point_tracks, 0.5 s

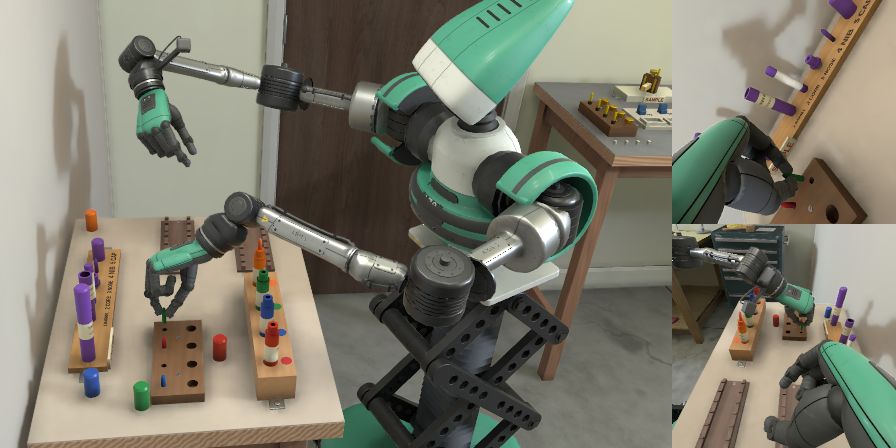R -287 -135 1459, 50 76 41, -7 51 -86, 21, tips 15 22 124, 15 72 126, 7 43 74, -10 40 66, -22 39 60. L -285 142 1255, -20 96 19, 98 19 5, 0, tips 15 -39 124, 16 -56 124, 7 -44 67, -10 -40 59, -21 -40 54. Base. Camera 843, 9 -85 -51
0: (150.1, 101.9, 1.410)
1: (189.5, 148.9, 1.477)
2: (184.6, 157.9, 1.442)
3: (0.015, 0.022, 0.124)
4: (0.015, 0.072, 0.126)
5: (0.007, 0.043, 0.074)
6: (-0.010, 0.040, 0.066)
7: (-0.022, 0.039, 0.060)
10: (175.4, 239.4, 1.232)
11: (169.9, 309.4, 1.255)
12: (158.0, 307.2, 1.254)
13: (0.015, -0.039, 0.124)
14: (0.016, -0.056, 0.124)
15: (0.007, -0.044, 0.067)
16: (-0.010, -0.040, 0.059)
17: (-0.021, -0.040, 0.054)
base: (0.000, 0.000, 0.000)

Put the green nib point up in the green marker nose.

0: (150.2, 101.9, 1.410)
1: (189.6, 148.9, 1.476)
2: (184.7, 157.8, 1.442)
4: (0.016, 0.073, 0.125)
6: (-0.010, 0.040, 0.065)
7: (-0.021, 0.039, 0.060)
10: (205.4, 198.7, 1.207)
11: (199.2, 271.0, 1.230)
12: (187.1, 268.6, 1.229)
13: (0.016, -0.048, 0.121)
14: (0.017, -0.050, 0.122)
15: (0.007, -0.045, 0.063)
16: (-0.011, -0.042, 0.056)
17: (-0.021, -0.041, 0.052)
